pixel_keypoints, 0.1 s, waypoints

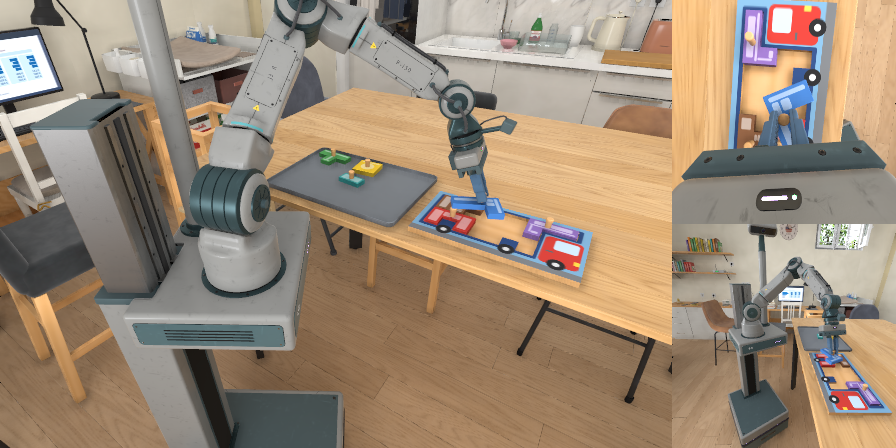R 331 -67 897, 38 84 38, -41 53 -74, 15. Base. Camera 555, -2 -83 -56

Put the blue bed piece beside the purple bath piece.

R668399489680473470675480481 B500500500
